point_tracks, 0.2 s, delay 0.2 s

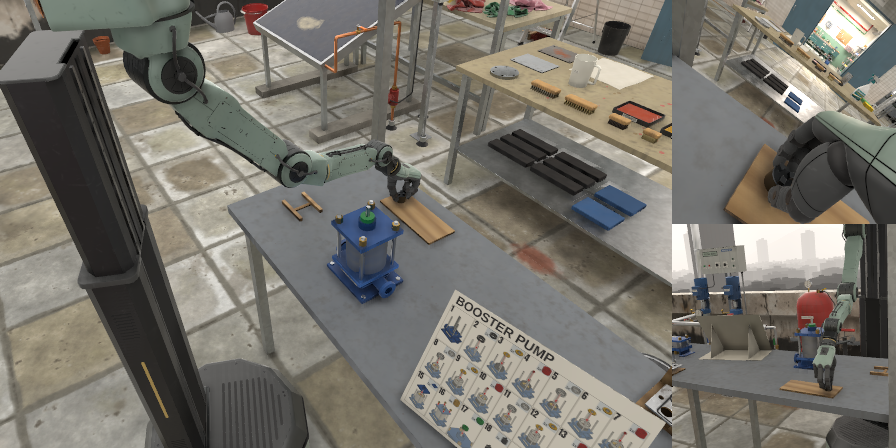R 223 -99 1669, 3 74 67, 83 -39 40, 24, tips 19 35 148, 32 78 150, 8 77 150, -13 49 70. Base. Camera 1049, 0 -76 -65
0: (402.4, 165.3, 1.589)
1: (395.2, 196.4, 1.661)
2: (405.0, 191.8, 1.678)
3: (0.019, 0.035, 0.148)
4: (0.032, 0.078, 0.150)
5: (0.008, 0.077, 0.150)
6: (-0.013, 0.049, 0.070)
base: (0.000, 0.000, 0.000)

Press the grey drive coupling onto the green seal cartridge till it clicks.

0: (402.2, 152.2, 1.532)
1: (396.5, 184.1, 1.607)
2: (403.2, 181.0, 1.618)
3: (0.022, 0.062, 0.139)
4: (0.029, 0.062, 0.145)
5: (0.008, 0.064, 0.144)
6: (-0.014, 0.051, 0.067)
